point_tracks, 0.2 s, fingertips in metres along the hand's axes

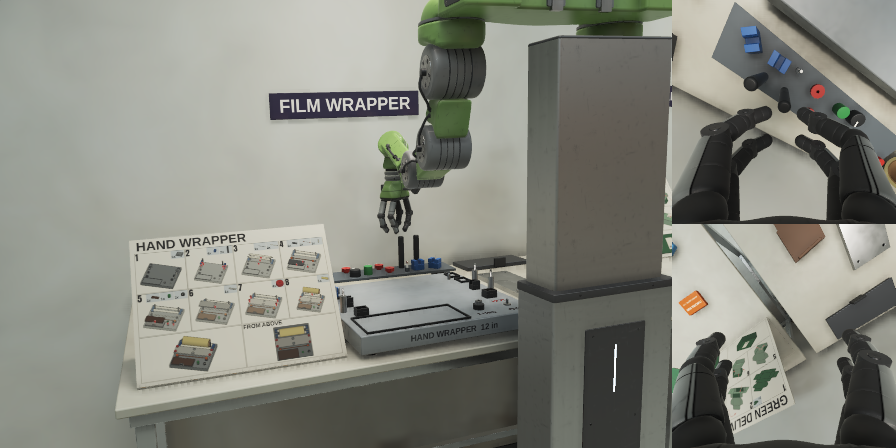R 787 -165 1783, 4 99 15, -95 0 30, 126, tips 18 -74 147, 18 74 147, -18 74 147, -18 -74 147. L 186 12 1733, 5 99 15, -67 15 -73, 27, tips 18 22 146, 18 -21 146, -18 -21 146, -18 22 146. Base. Camera 462, -4 -99 -15
0: (581.8, 133.7, 1.765)
1: (606.1, 171.0, 1.761)
2: (556.5, 172.2, 1.805)
3 thumb: (0.018, -0.074, 0.147)
4 index: (0.018, 0.074, 0.147)
5 middle: (-0.018, 0.074, 0.147)
6 ring: (-0.018, -0.074, 0.147)
10: (393.6, 188.4, 1.715)
11: (390.3, 227.9, 1.716)
12: (399.3, 225.7, 1.750)
13 thumb: (0.018, 0.022, 0.146)
14 index: (0.018, -0.021, 0.146)
15 middle: (-0.018, -0.021, 0.146)
16 ring: (-0.018, 0.022, 0.146)
base: (0.000, 0.000, 0.000)

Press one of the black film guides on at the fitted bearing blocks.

0: (581.8, 133.7, 1.765)
1: (606.0, 171.0, 1.761)
2: (556.5, 172.2, 1.806)
10: (393.7, 188.3, 1.714)
11: (390.4, 227.9, 1.715)
12: (399.4, 225.6, 1.750)
14 index: (0.018, -0.022, 0.146)
15 middle: (-0.018, -0.022, 0.146)
